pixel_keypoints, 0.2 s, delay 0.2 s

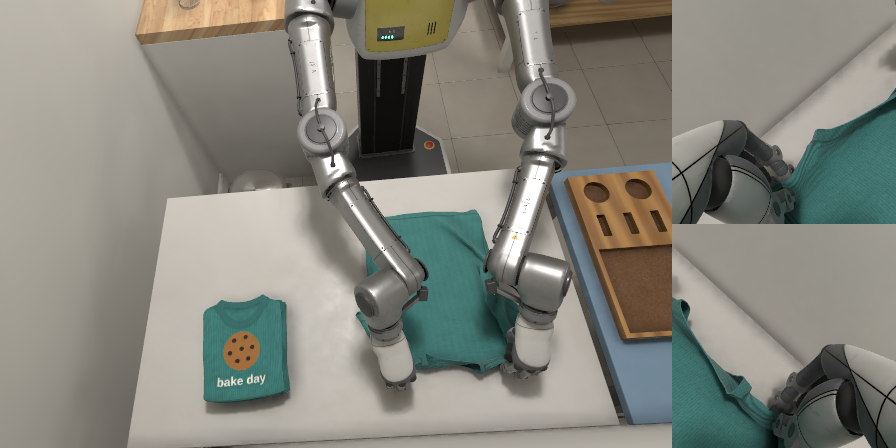R 136 310 858, 9 44 89, 22 87 -45, 0, tips 19 53 131, 27 63 136, 6 59 135, -11 55 132. L 374 284 855, 9 44 89, 6 -90 44, 0, tips 20 -55 129, 29 -64 136, 6 -59 134, -11 -58 131. Base. Camera 938, -8 -44 -89

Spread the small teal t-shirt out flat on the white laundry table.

R566704498559700503565730493t496478504i498504499m501508500r500512500 L691684491670683497674712486t496525506i496498500m501492502r500491500 B500500500
